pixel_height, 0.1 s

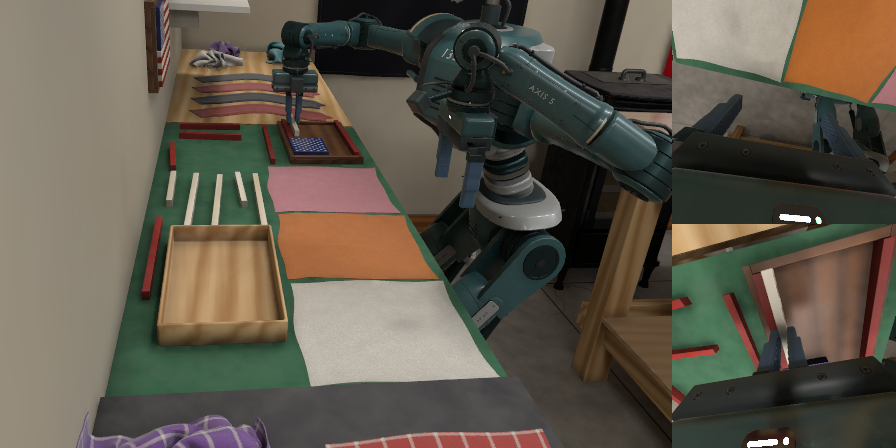R -74 481 1625, 0 100 1, 98 -1 19, 11. L 211 362 936, 0 100 0, -17 0 99, 110. Base. Camera 535, 3 43 90, 100 -8 0

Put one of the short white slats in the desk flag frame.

R291118052500500500497 L453183172
